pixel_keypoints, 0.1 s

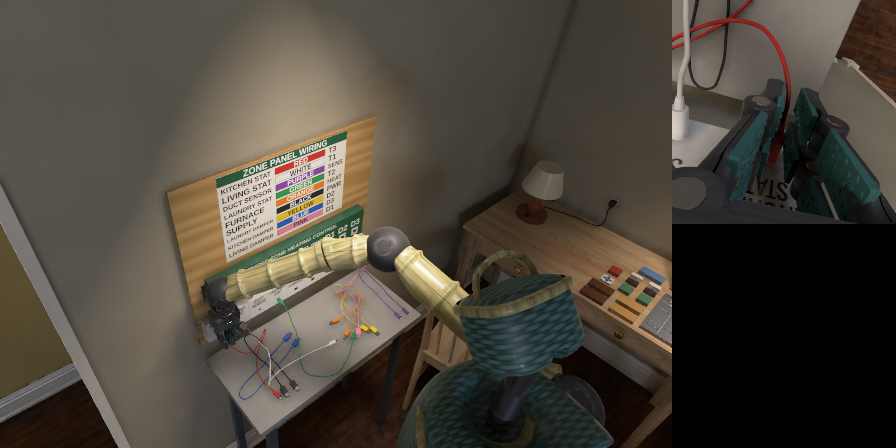R -344 359 1437, -11 73 67, -75 39 -54, 11. Camera 1332, 5 -78 -63

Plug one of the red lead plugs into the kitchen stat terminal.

R388635499397662503383675496
